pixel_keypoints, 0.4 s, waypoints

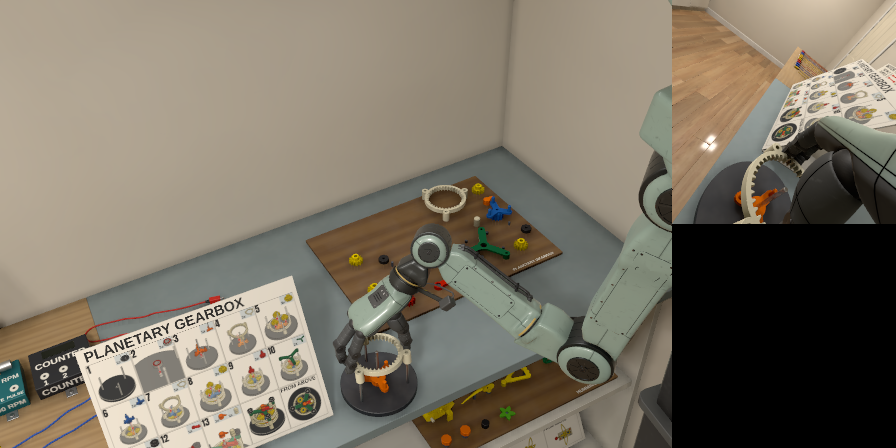R 81 259 1515, 6 76 64, -94 26 -22, 103, tips 20 -5 148, 30 118 151, 8 116 150, -13 52 68. Base. Camera 1271, -8 -77 -64

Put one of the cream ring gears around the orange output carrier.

R538653519565700516516724519t499514502i500496501m500490500r500499500 B500500500
